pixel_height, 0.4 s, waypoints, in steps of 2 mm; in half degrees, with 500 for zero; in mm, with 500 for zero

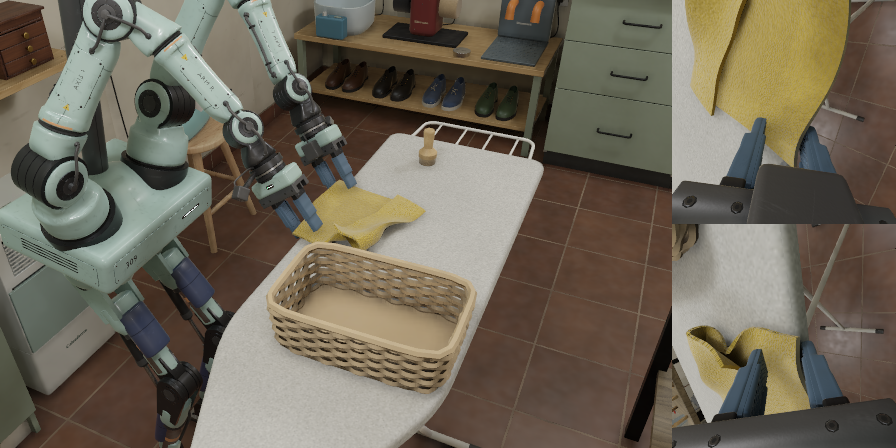R -69 738 1038, 51 81 -28, -74 58 33, 37. L 1 739 1192, 46 80 -39, -74 59 33, 37. Camera 1632, -1 58 82, 100 2 0

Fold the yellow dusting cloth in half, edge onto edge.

R303219455499500499463 L338178454500500500463
